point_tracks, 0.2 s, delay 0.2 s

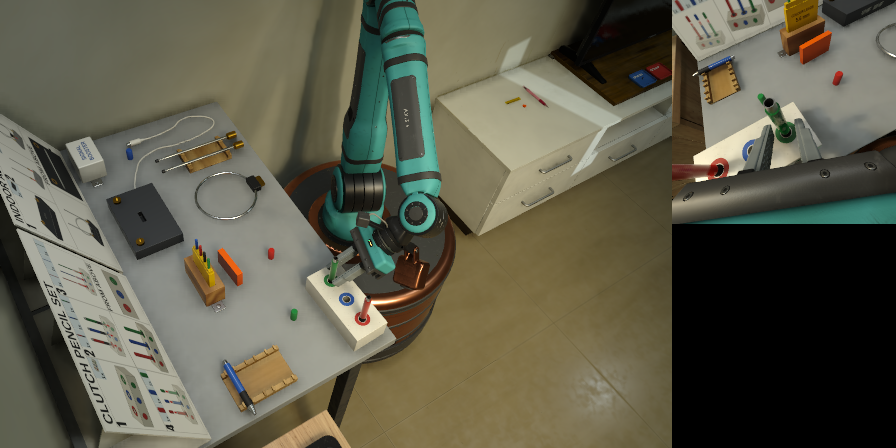R 0 105 1298, -78 54 32, -30 -77 56, 30. Camera 1152, 12 -61 -78
0: (380.7, 242.3, 1.260)
1: (338.8, 282.1, 1.284)
2: (331.7, 262.9, 1.312)

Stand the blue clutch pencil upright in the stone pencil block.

0: (381.8, 238.6, 1.250)
1: (339.6, 278.7, 1.274)
2: (332.4, 259.5, 1.302)
